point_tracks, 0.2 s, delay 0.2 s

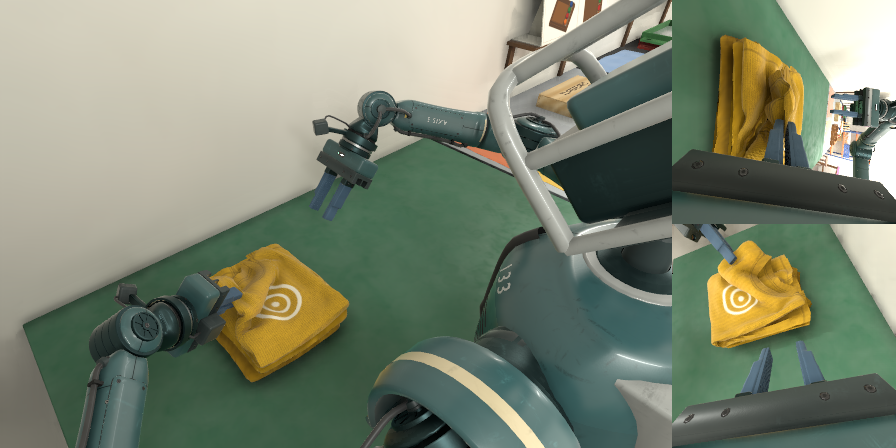R -25 -29 855, -47 86 19, -59 -46 66, 34. L -166 117 714, 36 -7 93, 52 -82 -26, 5. Base. Camera 638, -1 -79 -62
0: (352.2, 151.0, 0.833)
1: (330.2, 214.0, 0.837)
2: (313.9, 201.4, 0.873)
10: (178.3, 317.2, 0.603)
11: (233.6, 290.8, 0.711)
12: (226.6, 302.8, 0.718)
base: (0.000, 0.000, 0.000)

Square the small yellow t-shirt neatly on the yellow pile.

0: (349.4, 153.1, 0.836)
1: (326.2, 215.5, 0.834)
2: (312.6, 204.3, 0.875)
10: (178.3, 317.2, 0.603)
11: (233.6, 290.9, 0.711)
12: (226.7, 302.7, 0.718)
